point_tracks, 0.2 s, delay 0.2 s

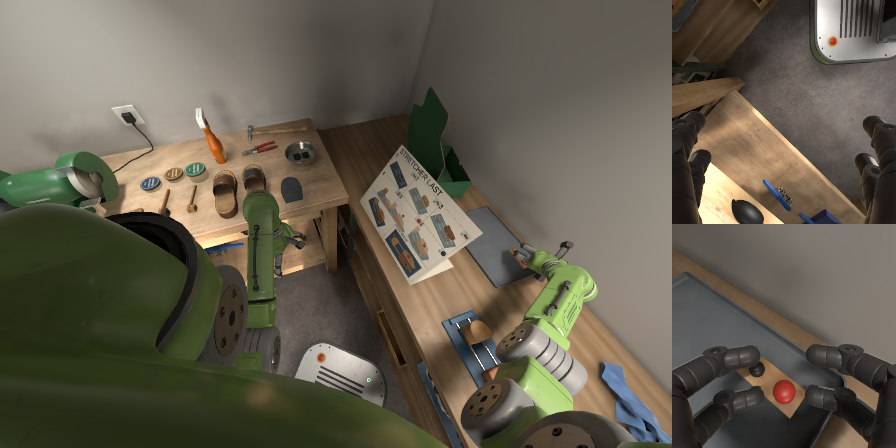R 710 109 804, 41 -18 90, 85 44 -30, 33, tips 18 -25 131, 18 24 131, -18 25 131, -18 -24 131. L -160 99 741, 7 54 84, -45 77 -46, 126, tips 18 74 147, 18 -74 147, -18 -74 147, -18 74 147. Base. Camera 1588, 0 -56 -83
0: (547.8, 265.1, 0.696)
1: (524.9, 250.0, 0.812)
2: (541.4, 257.1, 0.796)
3: (0.018, -0.025, 0.131)
4: (0.018, 0.024, 0.131)
5: (-0.018, 0.025, 0.131)
6: (-0.018, -0.024, 0.131)
10: (276.1, 235.0, 0.641)
11: (274.1, 272.2, 0.708)
12: (298.3, 235.5, 0.775)
13: (0.018, 0.074, 0.147)
14: (0.018, -0.074, 0.147)
15: (-0.018, -0.074, 0.147)
16: (-0.018, 0.074, 0.147)
base: (0.000, 0.000, 0.000)

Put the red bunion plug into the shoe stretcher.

0: (540.7, 266.4, 0.724)
1: (519.5, 251.8, 0.839)
2: (535.4, 258.7, 0.823)
4: (0.018, 0.025, 0.131)
6: (-0.018, -0.025, 0.131)
10: (276.2, 234.9, 0.641)
11: (274.2, 272.2, 0.708)
12: (298.4, 235.5, 0.775)
